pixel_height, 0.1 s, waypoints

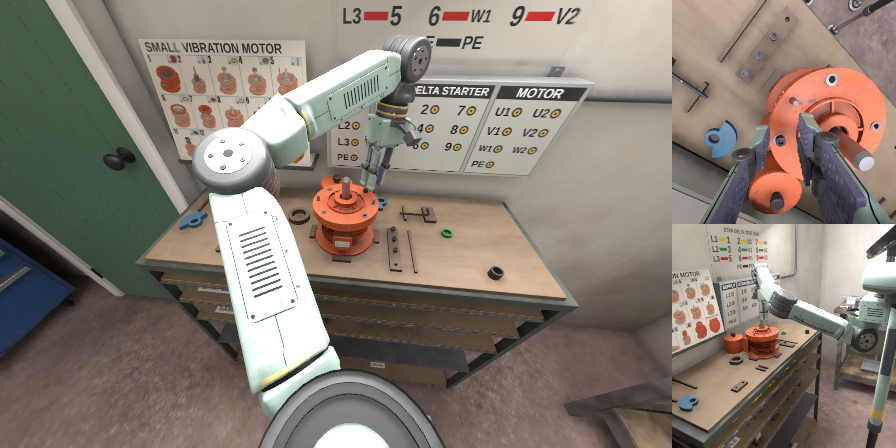R 96 304 487, -12 99 -9, -82 -15 -55, 29. Base. Head 9 43. Camera 494, 0 68 73, 100 0 0

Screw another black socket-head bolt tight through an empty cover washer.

R388188192510436500500 B500500500 E497499
